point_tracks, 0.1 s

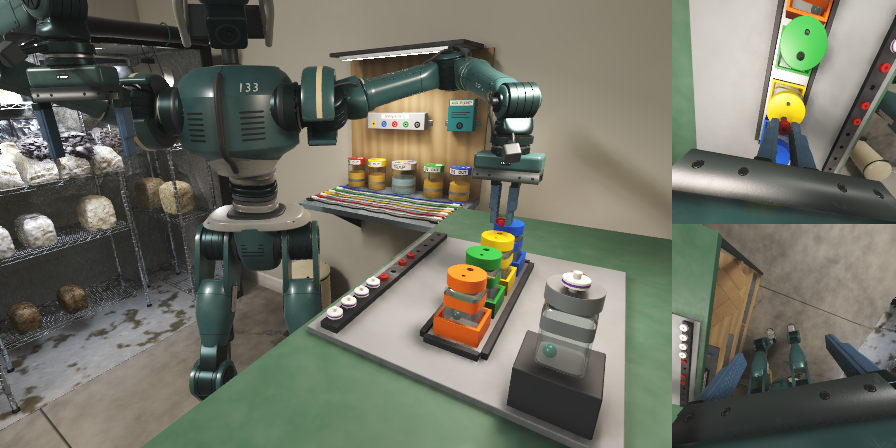R -386 -119 590, 3 94 34, -100 1 6, 110. L 314 -13 702, 3 94 33, -81 -17 56, 15. Base. Camera 390, -3 -94 -34
0: (71.4, 66.6, 0.550)
1: (131.4, 147.2, 0.586)
2: (53.0, 149.4, 0.594)
10: (508.7, 152.4, 0.663)
11: (491.0, 214.7, 0.712)
12: (510.8, 217.8, 0.693)
base: (0.000, 0.000, 0.000)

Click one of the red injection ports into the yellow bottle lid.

0: (71.4, 66.6, 0.550)
1: (131.5, 147.3, 0.586)
2: (53.0, 149.4, 0.594)
10: (507.4, 157.9, 0.668)
11: (491.6, 219.7, 0.715)
12: (507.7, 222.3, 0.699)
